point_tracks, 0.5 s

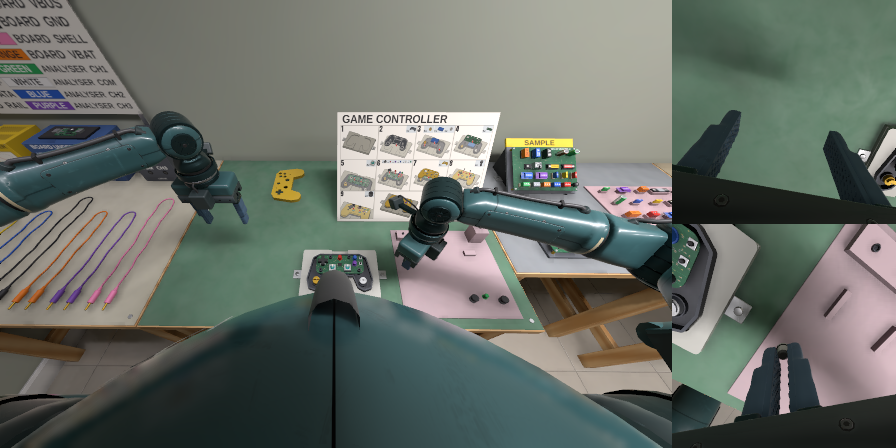R 174 90 535, 0 62 78, 68 -57 45, 9. L -259 -15 530, 0 62 78, 100 0 0, 75. Base. Head 0 52. Camera 535, 0 -62 -78
0: (423.5, 231.1, 0.441)
1: (404.8, 264.8, 0.528)
2: (411.2, 257.0, 0.541)
10: (201.8, 177.2, 0.436)
11: (245.6, 216.9, 0.530)
12: (205.5, 216.7, 0.530)
base: (0.000, 0.000, 0.000)
head: (-0.006, 0.900)

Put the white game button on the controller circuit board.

0: (369.3, 225.1, 0.450)
1: (362.1, 260.4, 0.536)
2: (364.4, 250.7, 0.553)
10: (201.7, 177.2, 0.435)
11: (245.6, 216.9, 0.529)
12: (205.4, 216.8, 0.530)
